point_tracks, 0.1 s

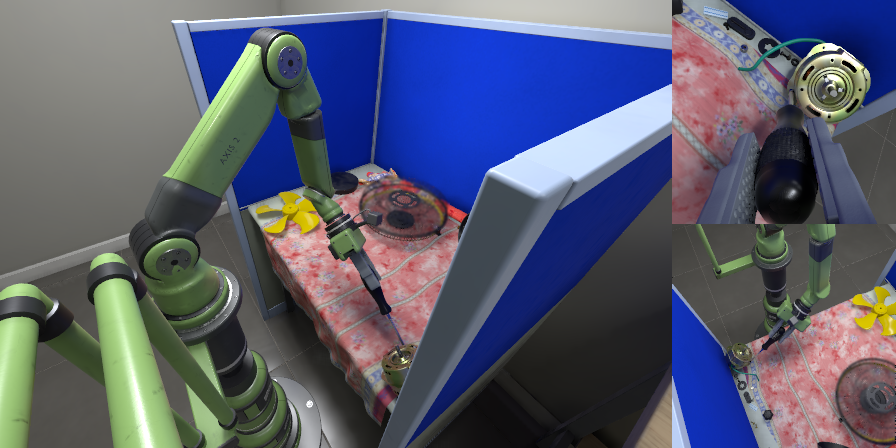R 89 132 617, 53 84 0, -21 14 -97, 31. Camera 646, 0 -76 -65
0: (346.4, 237.2, 0.616)
1: (376.7, 279.9, 0.641)
2: (375.1, 288.0, 0.592)

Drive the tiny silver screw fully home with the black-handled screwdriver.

0: (347.3, 237.3, 0.619)
1: (380.7, 280.4, 0.628)
2: (370.9, 289.8, 0.598)
